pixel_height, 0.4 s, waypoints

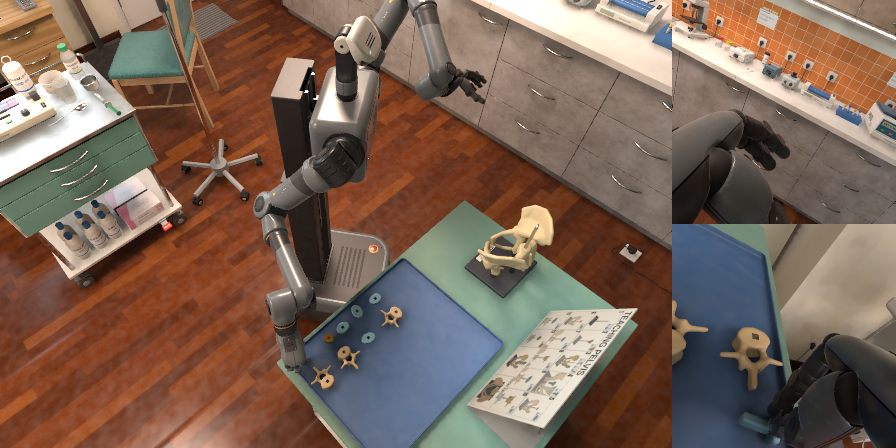R -147 1351 444, 3 100 1, 21 1 -98, 0, tips 16 38 123, 24 49 124, 6 44 71, -13 41 63. L 449 1034 1245, 85 51 -15, -17 0 -99, 72, tips 17 -2 123, 28 -91 124, 6 -90 125, -17 -91 121. Base. Camera 1389, -3 82 57, 100 3 0

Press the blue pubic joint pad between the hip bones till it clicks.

R300361034t501509497i499495497m500500498r500500496 L480090354500501500501t500500500i500500500m500500500r500500500 B500500500
